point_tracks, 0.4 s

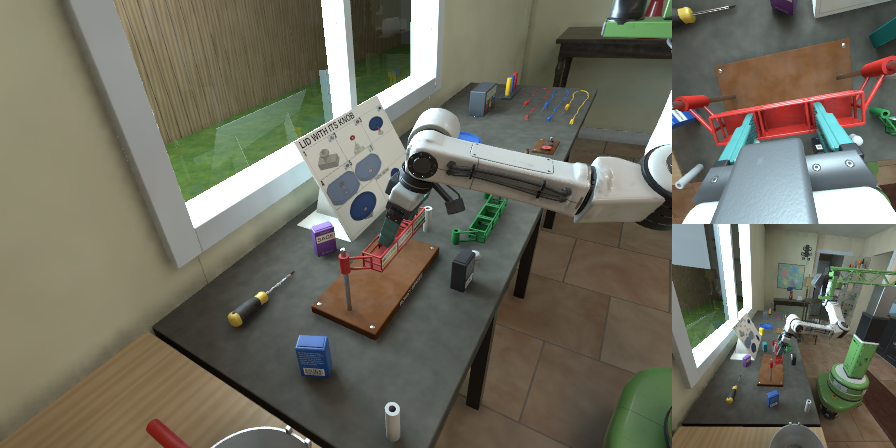R 124 11 812, -18 71 68, 56 -50 66, 78. Base. Camera 622, -10 -83 -54
0: (413.9, 183.0, 0.730)
1: (383.9, 240.7, 0.779)
2: (406.0, 216.6, 0.844)
base: (0.000, 0.000, 0.000)

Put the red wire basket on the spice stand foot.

0: (413.6, 203.9, 0.755)
1: (385.7, 257.1, 0.808)
2: (404.9, 234.9, 0.866)
